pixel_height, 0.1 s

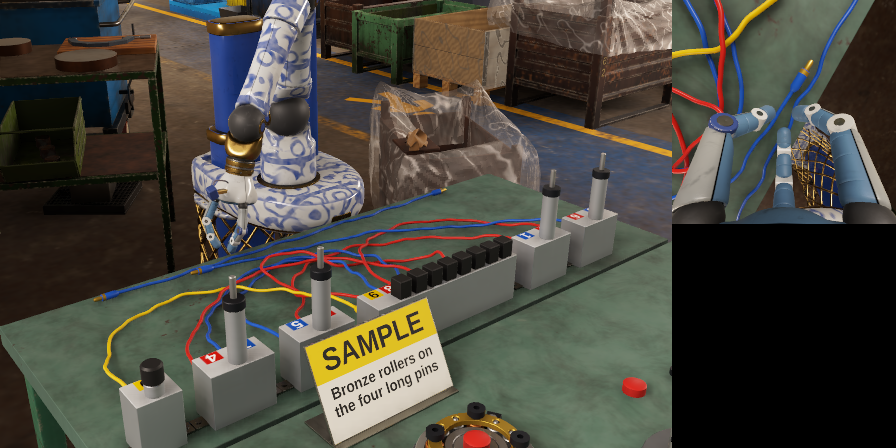R -232 711 1515, -19 96 -20, -57 6 82, 23, tips 0 -20 147, 17 10 147, -17 10 147. Base. Camera 764, 0 40 91, 100 1 0

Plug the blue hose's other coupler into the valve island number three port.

R222246045489499494499i500500500m499500500 B500500500
